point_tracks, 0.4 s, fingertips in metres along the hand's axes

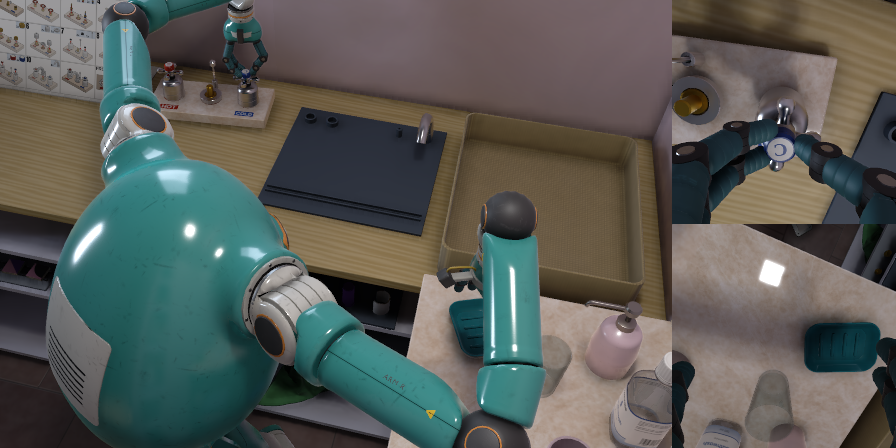R 227 151 1142, -2 68 73, -18 -72 67, 126, tips 0 -75 146, 12 74 147, -12 74 147. L -223 -384 1809, -1 69 72, 100 5 -4, 13, tips 0 15 145, 12 -12 145, -12 -16 146. Base. Camera 1187, 1 -68 -73
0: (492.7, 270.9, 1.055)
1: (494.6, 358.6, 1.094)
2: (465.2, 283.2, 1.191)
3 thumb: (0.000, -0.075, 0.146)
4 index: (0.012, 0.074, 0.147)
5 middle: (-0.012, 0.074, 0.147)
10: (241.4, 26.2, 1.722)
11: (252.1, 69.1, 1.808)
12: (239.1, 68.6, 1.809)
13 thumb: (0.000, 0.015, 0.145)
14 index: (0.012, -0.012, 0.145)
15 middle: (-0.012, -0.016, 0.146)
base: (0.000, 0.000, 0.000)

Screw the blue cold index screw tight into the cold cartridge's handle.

0: (492.6, 271.1, 1.055)
1: (494.5, 358.8, 1.093)
2: (465.1, 283.4, 1.191)
10: (241.2, 26.4, 1.721)
11: (249.2, 69.8, 1.806)
12: (241.4, 68.6, 1.810)
13 thumb: (0.000, -0.006, 0.135)
14 index: (0.012, 0.002, 0.139)
15 middle: (-0.012, 0.003, 0.138)
